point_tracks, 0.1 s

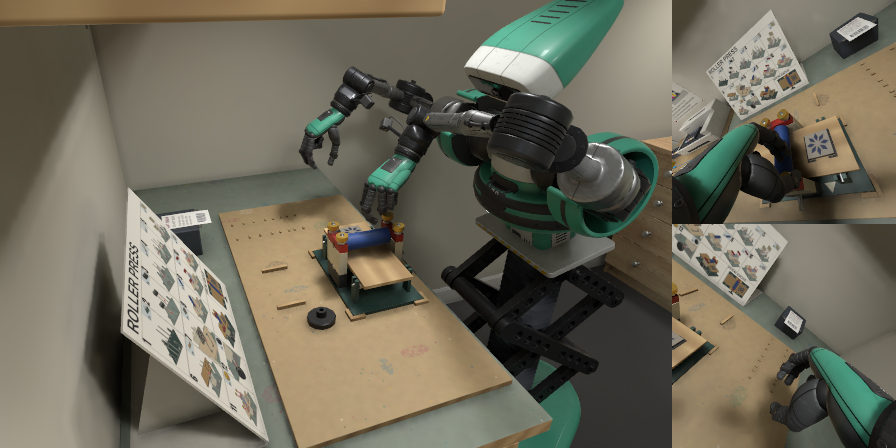R -37 -162 1207, 0 88 48, -94 16 -31, 32, tips 15 24 124, 24 71 125, 6 71 125, -10 41 66, -21 39 59. L 97 -21 1028, -1 88 48, 79 -29 54, 24, tips 24 -30 123, 24 -69 126, 7 -69 125, -10 -40 66, -21 -40 59. Base. Camera 1415, 1 -88 -47
0: (320.4, 115.6, 1.150)
1: (330.3, 159.8, 1.215)
2: (311.4, 162.2, 1.199)
3: (0.015, 0.024, 0.124)
4: (0.024, 0.071, 0.125)
5: (0.006, 0.071, 0.125)
6: (-0.010, 0.041, 0.066)
7: (-0.021, 0.039, 0.059)
10: (381.6, 162.7, 0.971)
11: (385.9, 210.7, 1.040)
12: (371.4, 216.1, 1.016)
13: (0.024, -0.030, 0.123)
14: (0.024, -0.069, 0.126)
15: (0.007, -0.069, 0.125)
16: (-0.010, -0.040, 0.066)
17: (-0.021, -0.040, 0.059)
base: (0.000, 0.000, 0.000)

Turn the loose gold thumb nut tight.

0: (320.7, 115.4, 1.149)
1: (330.6, 159.7, 1.215)
2: (311.6, 162.1, 1.198)
3: (0.015, 0.023, 0.124)
7: (-0.021, 0.039, 0.060)
10: (386.1, 164.8, 0.964)
11: (392.1, 212.3, 1.036)
12: (373.6, 219.4, 1.006)
13: (0.018, -0.018, 0.125)
